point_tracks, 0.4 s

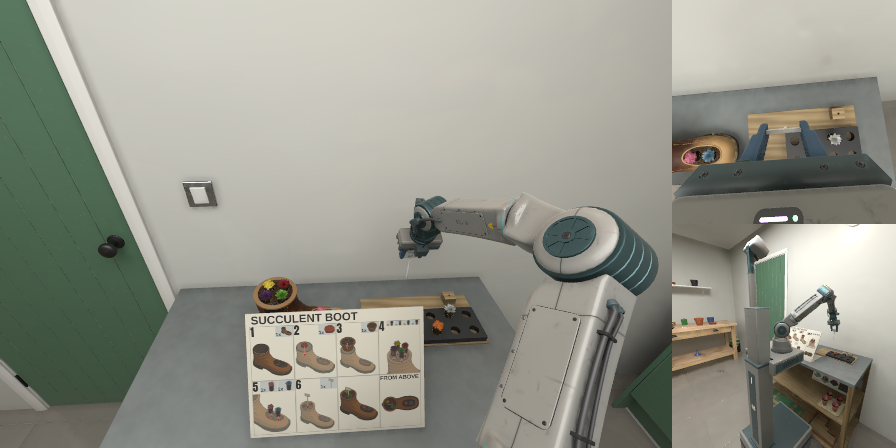R 224 90 901, -2 51 86, 100 -3 4, 44. Base. Camera 824, 0 -84 -55
0: (420.2, 233.8, 0.798)
1: (399.2, 253.4, 0.900)
2: (420.4, 252.6, 0.903)
base: (0.000, 0.000, 0.000)

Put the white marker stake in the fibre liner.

0: (385.1, 228.8, 0.766)
1: (368.6, 249.9, 0.868)
2: (388.5, 249.2, 0.870)
